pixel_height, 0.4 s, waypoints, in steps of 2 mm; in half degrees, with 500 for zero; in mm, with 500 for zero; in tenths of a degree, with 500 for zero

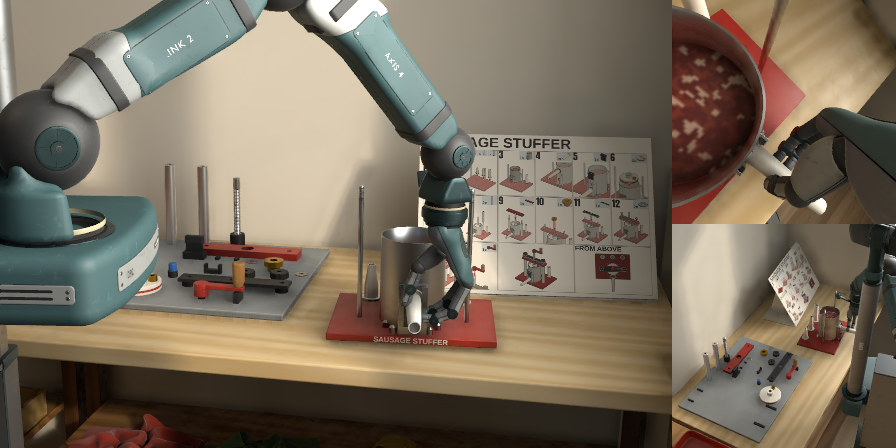R 124 467 1327, -61 79 5, 79 61 -8, 16, tips 16 31 123, 21 62 125, 4 62 124. Base. Camera 1391, 0 25 97, 100 -1 0

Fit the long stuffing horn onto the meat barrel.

R415320450500500500485t503525490i499482493m500491496 B500500500
